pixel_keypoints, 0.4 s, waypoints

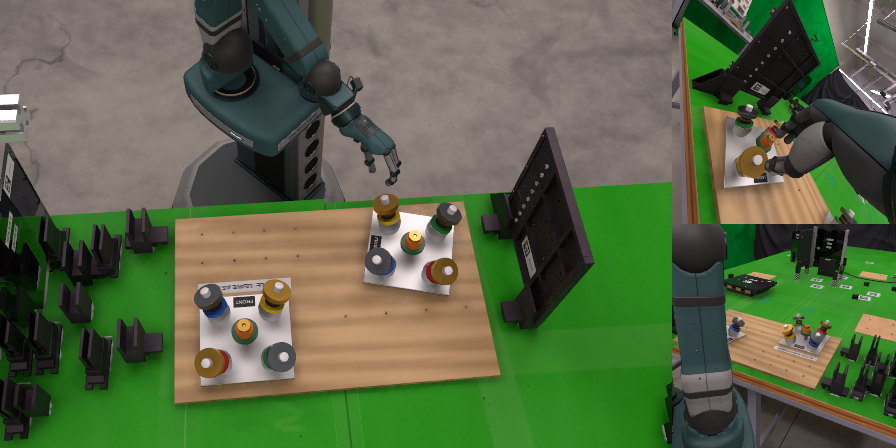R 97 -111 1517, 16 69 70, 73 40 -56, 37, tips 15 21 125, 22 72 127, 4 74 127. Base. Camera 1448, 6 -48 -88

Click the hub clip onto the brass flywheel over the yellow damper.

R550344458532385471560417473t500488499i499512499m500509498
